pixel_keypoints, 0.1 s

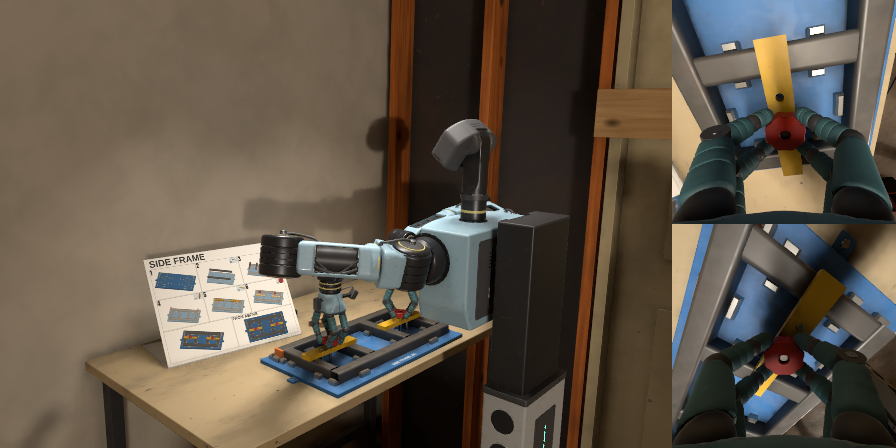R 195 267 1809, -1 98 18, 98 4 -18, 20, tips 19 -18 130, 19 18 130, -19 19 131, -19 -19 131. L -17 308 1593, -1 98 19, 60 15 -79, 21, tips 21 18 130, 19 -19 130, -19 -17 130, -19 21 130. Base. Camera 1531, 1 -98 -19

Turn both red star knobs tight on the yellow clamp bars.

R564572500555628501572630499t500496500i500504500m500504500r500496500 L493604499498673497488665501t500504500i500496500m500496500r500504500 B500500500
